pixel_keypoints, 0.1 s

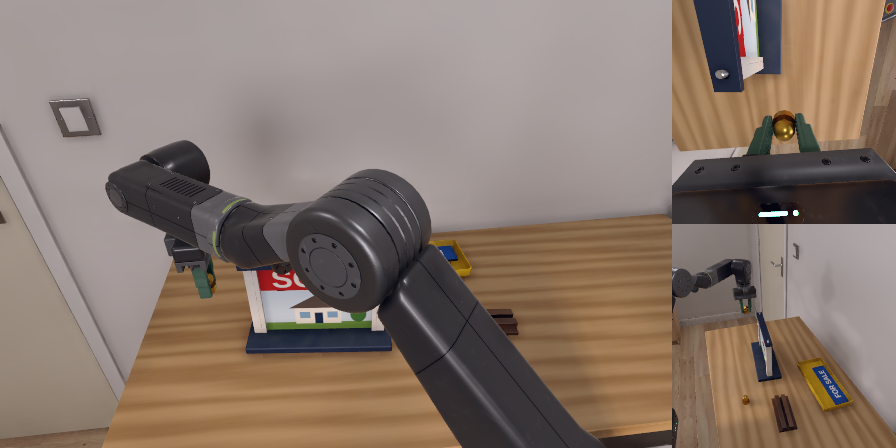R -230 107 736, 3 84 54, 10 54 -84, 29. Camera 682, -3 -84 -54

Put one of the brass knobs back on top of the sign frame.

R376466513389546495388556528
